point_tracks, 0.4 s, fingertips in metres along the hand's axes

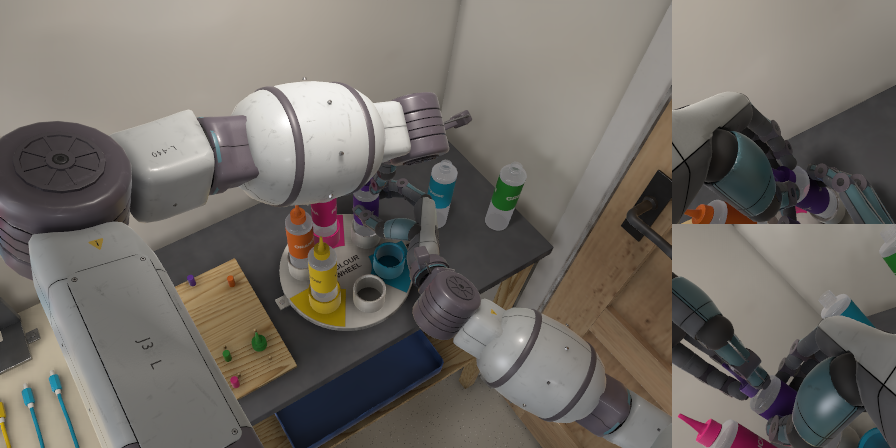R 67 -41 1043, -78 -36 52, 61 -65 46, 38, tips 21 29 153, 33 87 155, 9 87 154. L 56 -78 1005, 2 60 80, 60 64 -49, 15, tips 23 -40 152, 33 -74 153, 9 -77 154. Base. Camera 1757, -1 -59 -81
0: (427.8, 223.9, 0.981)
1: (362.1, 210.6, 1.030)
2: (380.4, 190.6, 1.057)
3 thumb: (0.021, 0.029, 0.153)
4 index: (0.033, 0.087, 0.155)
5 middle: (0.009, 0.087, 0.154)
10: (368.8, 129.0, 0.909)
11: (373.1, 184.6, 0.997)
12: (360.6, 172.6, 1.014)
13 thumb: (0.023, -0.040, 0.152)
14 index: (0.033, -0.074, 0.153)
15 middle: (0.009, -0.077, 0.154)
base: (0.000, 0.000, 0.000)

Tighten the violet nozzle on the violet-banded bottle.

0: (427.5, 223.9, 0.982)
1: (364.2, 208.2, 1.034)
2: (377.8, 193.3, 1.054)
3 thumb: (0.024, 0.059, 0.144)
4 index: (0.031, 0.071, 0.150)
5 middle: (0.008, 0.074, 0.150)
10: (368.3, 128.8, 0.908)
11: (366.6, 183.0, 0.998)
12: (367.4, 174.3, 1.010)
13 thumb: (0.024, -0.066, 0.142)
14 index: (0.031, -0.062, 0.150)
15 middle: (0.008, -0.062, 0.147)
